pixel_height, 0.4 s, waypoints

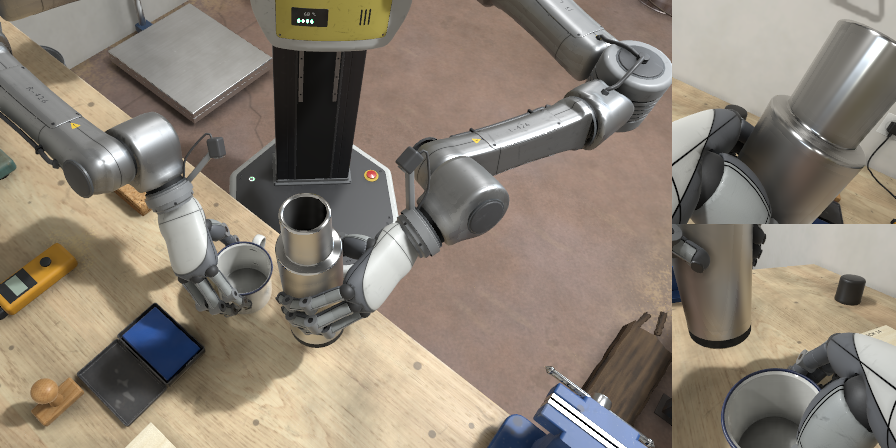R -90 752 380, 50 87 4, 6 1 -100, 75, tips 11 6 134, 25 97 136, 7 96 135, -11 92 131. L -5 622 312, -84 51 15, 21 5 98, 51, tips 13 -17 133, 24 -82 134, 6 -86 135, -11 -92 131. Camera 806, 6 84 54, 100 -7 0

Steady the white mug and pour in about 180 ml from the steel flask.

R239274054500500500485t500515500i499492500m500495499r500500500 L297281171481495474485t502455486i499525495m500514497r500508500
